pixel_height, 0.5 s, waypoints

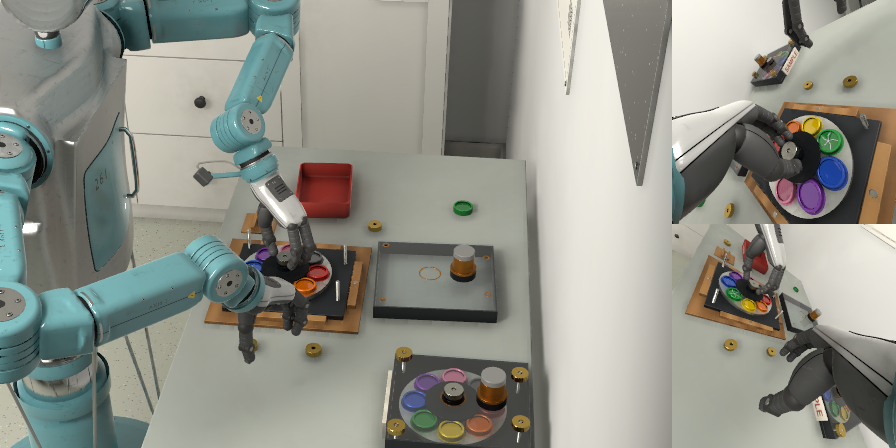R -102 1057 1239, 1 100 0, 68 -1 74, 70, tips 15 4 124, 23 90 125, 6 90 125. L -93 1087 1487, 0 100 1, -77 -1 64, 31, tips 15 -23 124, 24 -70 125, 6 -70 126. Base. Camera 1150, 0 57 82, 100 1 0

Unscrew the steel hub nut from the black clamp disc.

R270339093500500500499t500500500i500500500m500500500 L284254063500584501501t500500500i500500500m500500500 B500500500
